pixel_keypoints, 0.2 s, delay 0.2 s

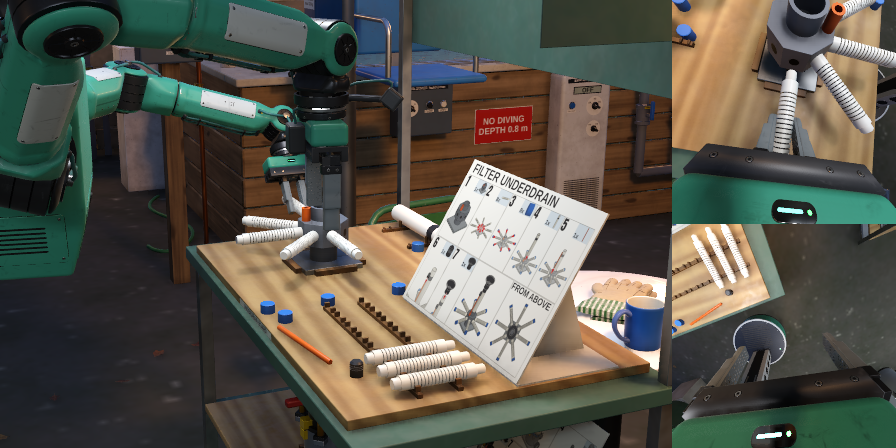R -18 -21 1296, 0 96 28, 20 27 -94, 110. L -87 -37 2250, 22 94 -26, -91 10 -39, 22. Base. Camera 698, -1 -96 -28

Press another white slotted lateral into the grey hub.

R484340499 L451409501458482502466480498 B500500500
